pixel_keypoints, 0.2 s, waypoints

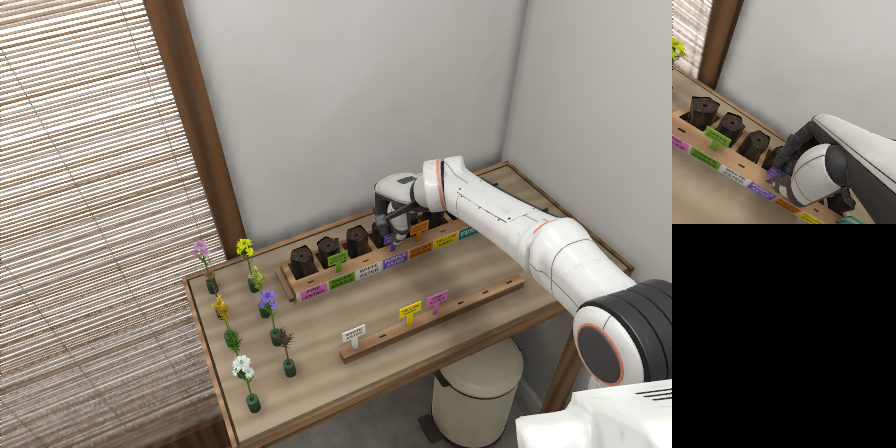R 124 21 1153, 4 67 74, -37 -68 63, 7, tips 21 52 176, 34 80 178, 9 80 177, -14 58 83, -31 58 75. Base. Camera 918, -8 -72 -68

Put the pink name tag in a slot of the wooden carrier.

R559442484559510483553494487t500500500i500501500m500499500r500499505l500499505 B500500500
